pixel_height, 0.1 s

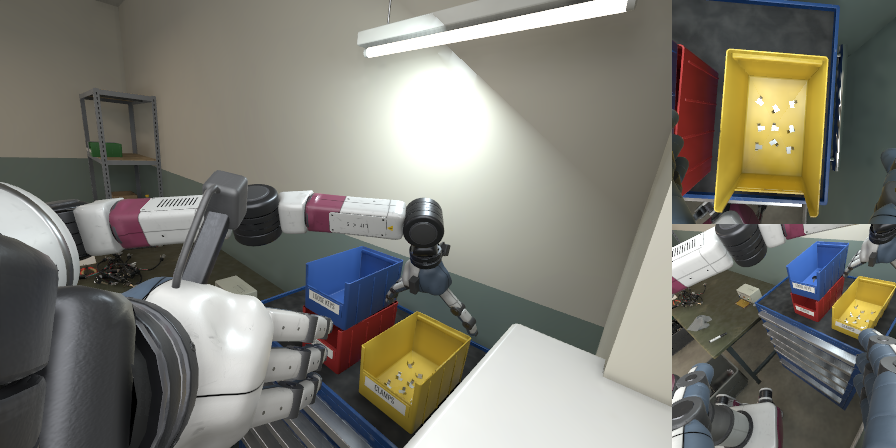R -76 160 218, -3 49 87, 99 13 -4, 126, tips 0 -75 145, 23 74 147, 0 74 147, -23 74 147. L 230 345 597, 27 93 26, 70 0 -72, 126, tips 0 93 133, 23 -92 135, 0 -92 135, -23 -92 135. Camera 553, 2 26 97, 100 -7 0

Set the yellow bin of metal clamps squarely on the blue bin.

R228336393 L423323174500500500500t500501499i500500501m500500500r500500500
